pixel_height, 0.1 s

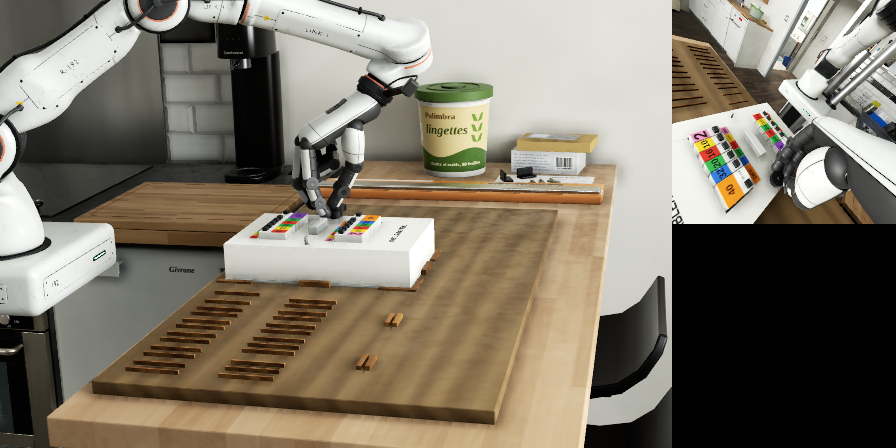R -23 444 1834, 0 100 -2, -99 -1 -14, 0, tips 5 64 171, 36 81 179, 9 80 177, -14 61 79, -31 60 72. Base. Camera 544, -1 25 97, 100 4 0

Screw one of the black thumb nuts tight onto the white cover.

R334206097501509499501t518509498i496487495m499489495r500500500l501499501 B500500500
